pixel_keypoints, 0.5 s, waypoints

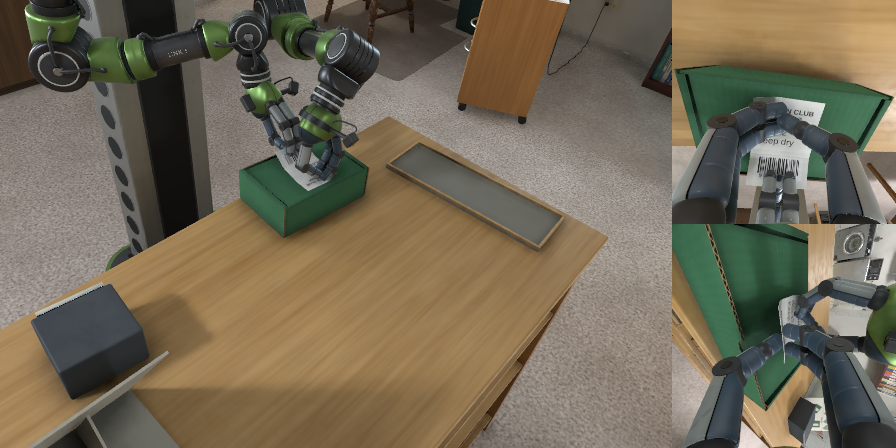R -90 -153 1095, 49 87 -2, 45 -27 -85, 0, tips 0 -8 145, 12 7 146, -12 7 146. L -35 -98 1067, -6 75 66, -72 43 -55, 0, tips 0 2 137, 12 -5 140, -12 -6 139. Base. Camera 746, 9 -72 -68

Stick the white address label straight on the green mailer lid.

R427308462453391499459389489t500490500i500509500m500509500 L483353509474435505486427511t500513506i500491506m500492506 B500500500
